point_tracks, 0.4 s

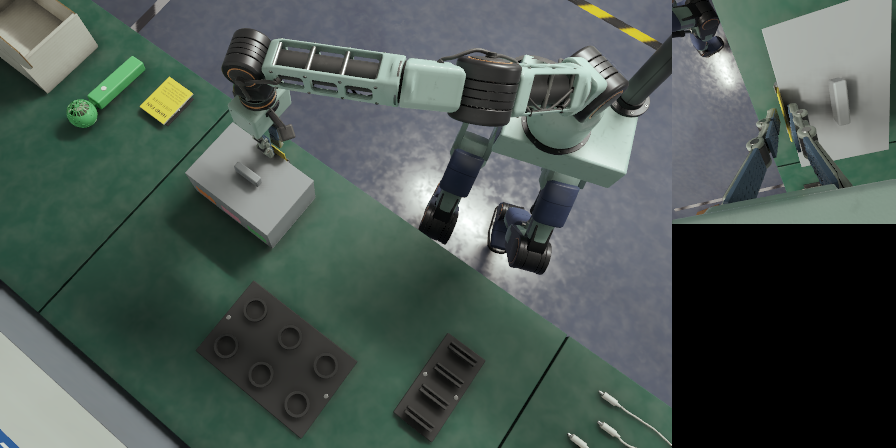R -130 -161 1064, 1 31 95, -62 75 -24, 16. Base. Camera 1083, 0 -31 -95
0: (262.2, 112.4, 0.950)
1: (276.3, 136.6, 1.068)
2: (264.8, 149.4, 1.060)
base: (0.000, 0.000, 0.000)

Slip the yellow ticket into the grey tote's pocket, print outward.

0: (257.6, 95.9, 0.896)
1: (273.1, 123.3, 1.014)
2: (260.9, 136.6, 1.005)
